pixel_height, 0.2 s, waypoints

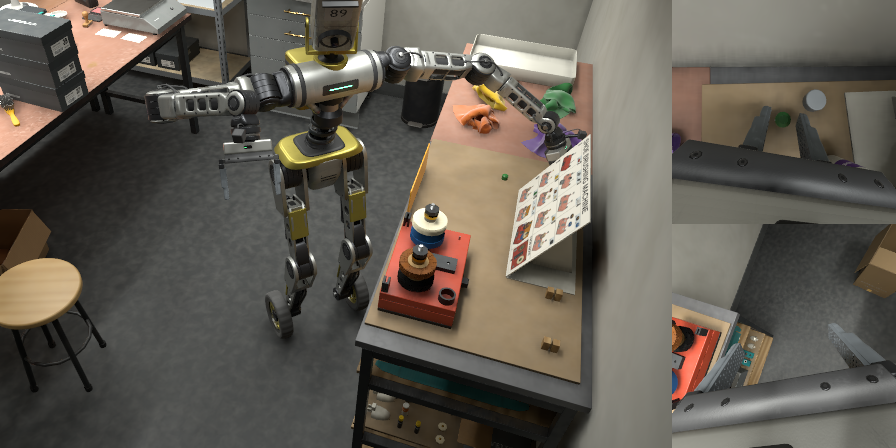R -170 881 1073, 11 82 -56, -98 0 -20, 110. L 836 1192 1580, 48 82 -32, -55 0 -83, 34. Base. Camera 1232, 2 67 74, 100 -3 0

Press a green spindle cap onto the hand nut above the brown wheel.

R251191351 L568178029 B500500500
